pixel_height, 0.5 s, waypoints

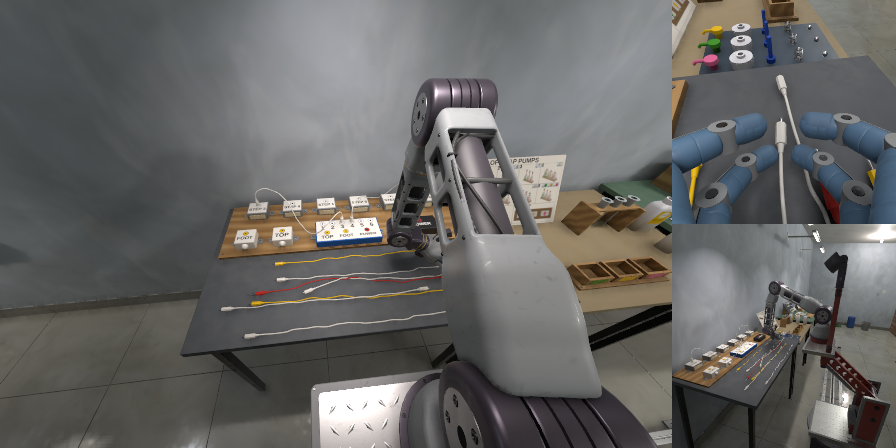R 412 633 469, 86 50 -4, -4 -1 -100, 22, tips 18 -19 131, 18 19 130, -18 13 146, -18 -13 147. Base. Head -6 45. Camera 692, 0 70 71, 100 0 0

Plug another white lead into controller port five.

R454258052500500500501t500500500i500501500m500500500r500500500 B500500500 E500500
